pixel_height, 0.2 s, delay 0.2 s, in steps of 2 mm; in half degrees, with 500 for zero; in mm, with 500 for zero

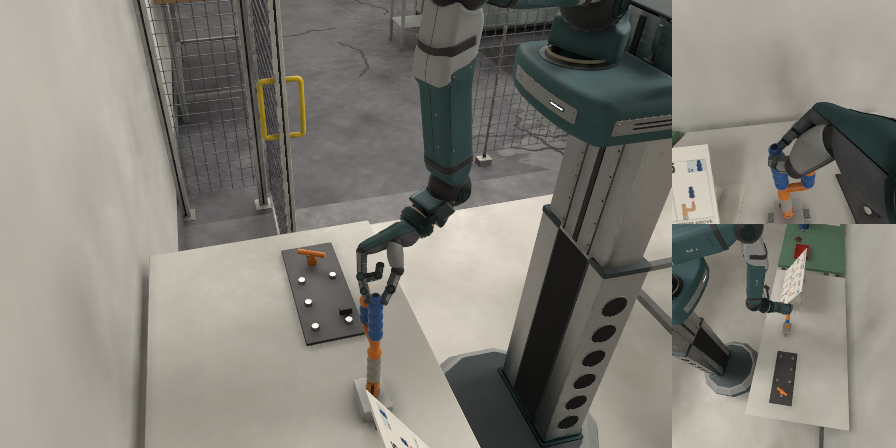R 56 683 693, -11 69 -71, -99 0 15, 5, tips 15 31 124, 16 59 126, 6 44 65. Camera 1740, -1 60 80, 100 2 0

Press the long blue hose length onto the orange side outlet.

R375299523500500500495t501508498i501492498m500500500
